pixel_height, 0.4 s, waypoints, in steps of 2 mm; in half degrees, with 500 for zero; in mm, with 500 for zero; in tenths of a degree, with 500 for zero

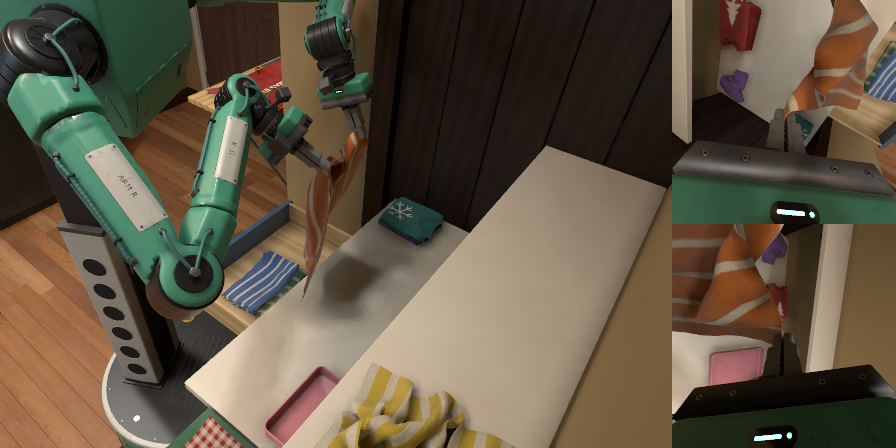R -11 561 822, 78 60 -16, 59 -80 -13, 2. L 67 560 953, 36 92 -17, -83 40 39, 2. Base. Camera 1812, 2 66 75, 100 -3 0

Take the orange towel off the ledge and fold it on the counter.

R321168623501485504498 L346131624503485508498 B500500500
